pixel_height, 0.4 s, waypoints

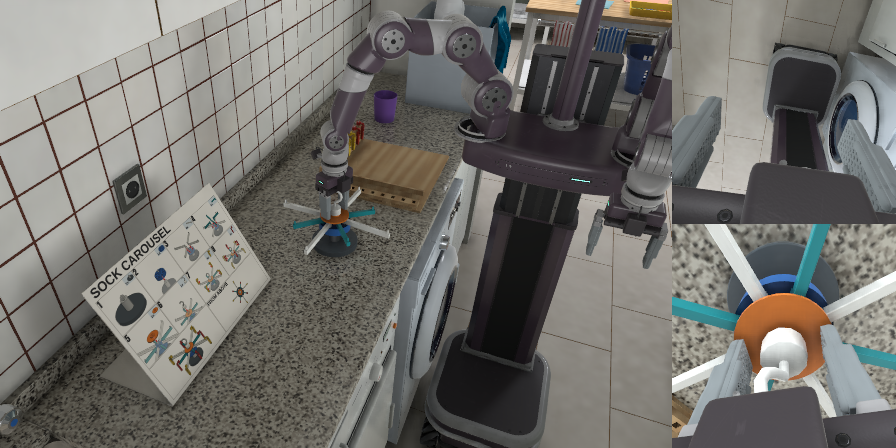R -1 851 1220, 0 100 0, -71 0 -71, 56. L 567 691 838, 0 100 0, -92 0 39, 94. Base. Camera 971, 0 59 80, 100 0 0

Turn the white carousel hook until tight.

R334208120500501501460 L617253280 B500500500
